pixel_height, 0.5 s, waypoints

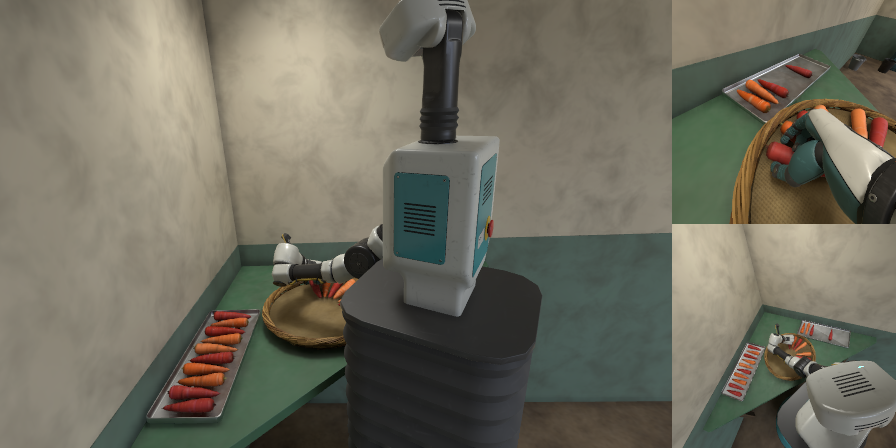R -114 658 1216, -13 88 45, 96 0 29, 19, tips 15 23 124, 16 71 125, 6 43 73, -10 40 65, -21 38 58. Base. Camera 717, -2 34 94, 100 5 0

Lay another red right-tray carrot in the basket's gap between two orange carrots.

R329268095492507502500t500500500i500499500m500500501r500500501l500500501 B500500500
